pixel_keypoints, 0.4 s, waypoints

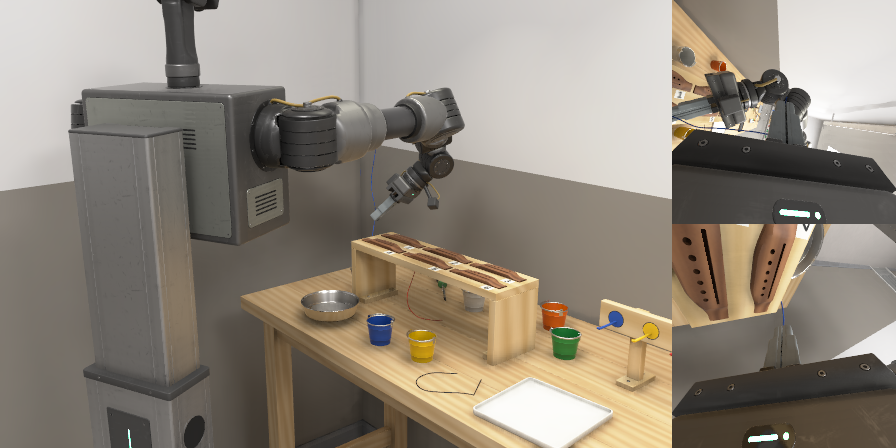R 105 -22 1894, -71 67 22, -34 -5 -94, 0. L 111 -228 1918, 93 20 -29, 11 -95 -30, 0. Base. Camera 726, -2 -96 -27

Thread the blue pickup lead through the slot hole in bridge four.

R573443501540490503538490499 L501362503543370503543377502 B500500500
